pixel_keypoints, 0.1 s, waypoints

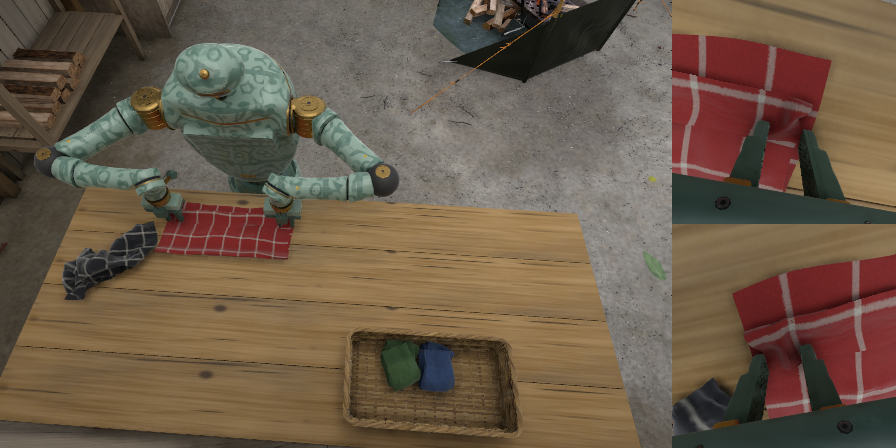R -532 -21 1257, -2 47 88, 100 5 -1, 31. L -163 -2 1252, -1 47 88, 100 6 -2, 29. Base. Camera 1900, 1 -48 -88

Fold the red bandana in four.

R325462503331490503347491502 L446471502457498502442497502 B500499500
